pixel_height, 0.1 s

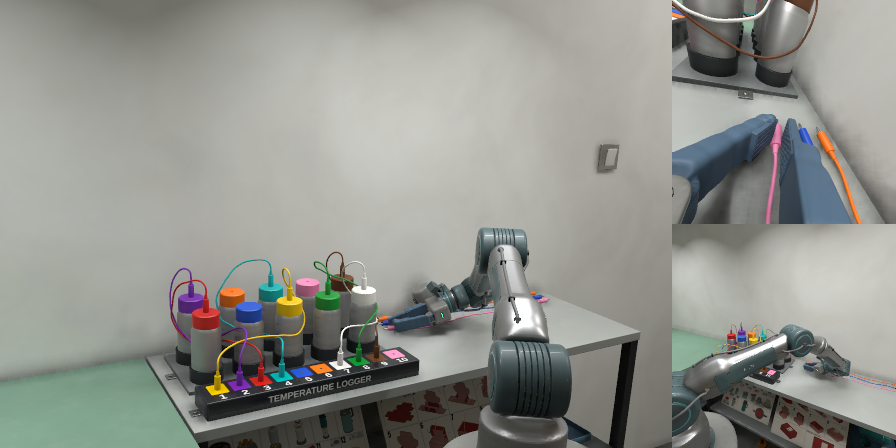R 178 673 1765, -92 37 -11, -14 -5 99, 11. Base. Camera 691, 1 22 98, 100 -3 0

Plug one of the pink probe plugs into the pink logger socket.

R393318030500501499489 B500500500
